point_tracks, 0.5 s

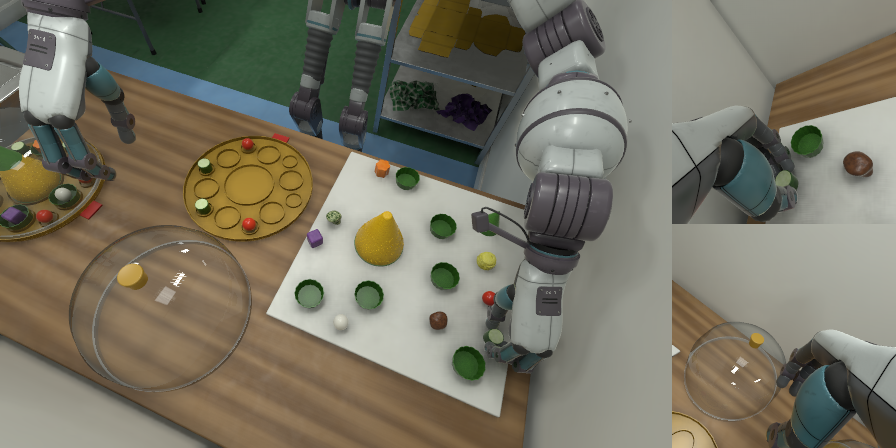R -326 -107 498, -3 50 87, -27 83 -49, 48, tips 21 24 153, 34 92 155, 9 92 154. L 273 187 582, -3 50 87, -2 -87 50, 18, tips 22 -40 153, 34 -78 155, 9 -77 154. Base. Camera 624, 3 -50 -87
0: (54.4, 77.3, 0.394)
1: (123.8, 132.5, 0.514)
2: (96.3, 166.6, 0.481)
3: (0.021, 0.024, 0.153)
4: (0.034, 0.092, 0.155)
5: (0.009, 0.092, 0.154)
10: (533.5, 314.6, 0.478)
11: (493.0, 322.1, 0.591)
12: (498.6, 345.0, 0.572)
13: (0.022, -0.040, 0.153)
14: (0.034, -0.078, 0.155)
15: (0.009, -0.077, 0.154)
base: (0.000, 0.000, 0.000)

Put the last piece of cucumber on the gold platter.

0: (54.2, 76.9, 0.394)
1: (123.7, 132.2, 0.514)
2: (96.1, 166.3, 0.481)
3: (0.022, 0.024, 0.153)
4: (0.034, 0.092, 0.154)
5: (0.009, 0.092, 0.155)
10: (506.9, 287.6, 0.445)
11: (471.1, 305.7, 0.554)
12: (472.9, 320.0, 0.543)
13: (0.023, -0.047, 0.151)
14: (0.034, -0.074, 0.154)
15: (0.009, -0.074, 0.153)
